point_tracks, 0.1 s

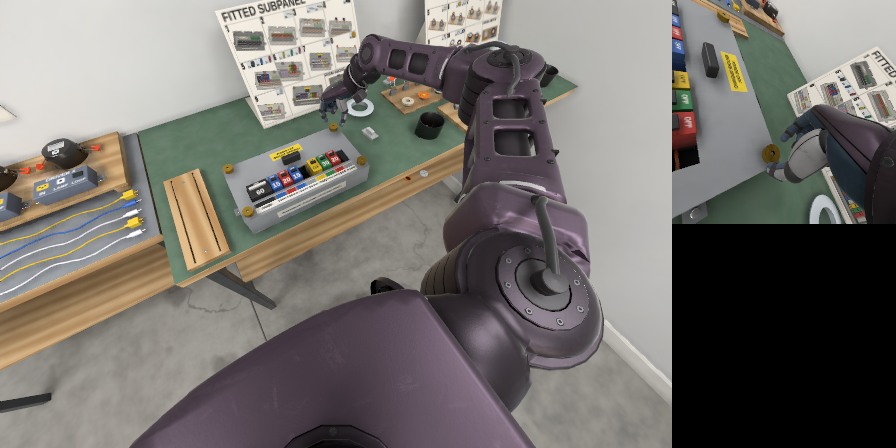R -7 -295 640, 0 47 88, -93 -33 18, 21, tips 12 16 104, 13 62 105, 5 36 63, -8 34 55, -18 33 50. Base. Camera 1373, 0 -47 -88
0: (331.8, 75.5, 0.534)
1: (339.1, 121.4, 0.636)
2: (326.0, 117.8, 0.643)
3: (0.012, 0.016, 0.104)
4: (0.013, 0.062, 0.105)
5: (0.005, 0.036, 0.063)
6: (-0.008, 0.034, 0.055)
7: (-0.018, 0.033, 0.050)
base: (0.000, 0.000, 0.000)

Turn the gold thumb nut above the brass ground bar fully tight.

0: (331.6, 77.4, 0.536)
1: (337.9, 122.6, 0.639)
2: (326.7, 119.5, 0.646)
3: (0.013, 0.023, 0.104)
4: (0.013, 0.057, 0.105)
5: (0.005, 0.036, 0.061)
7: (-0.018, 0.033, 0.049)
